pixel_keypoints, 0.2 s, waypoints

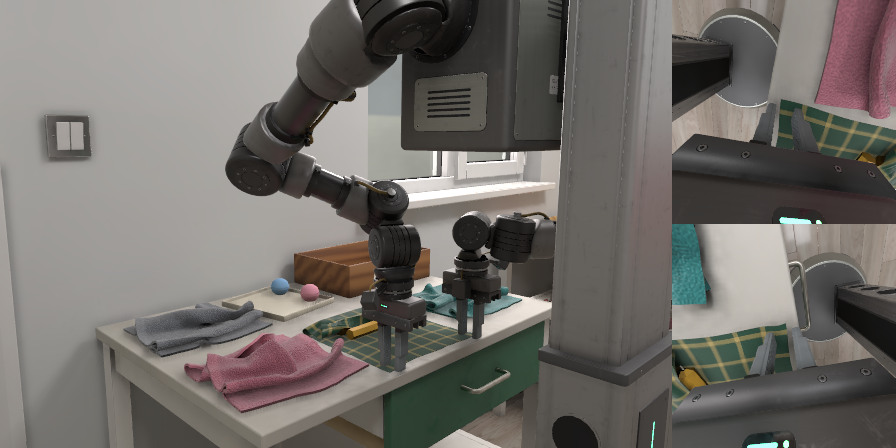R 275 219 1160, 1 99 15, 69 10 -72, 24. L 101 244 1002, 0 99 16, -69 -11 72, 24. Base. Camera 410, 0 -99 -15

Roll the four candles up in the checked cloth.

R633575500623656500641664501 L556608500546700501565710501 B500500500
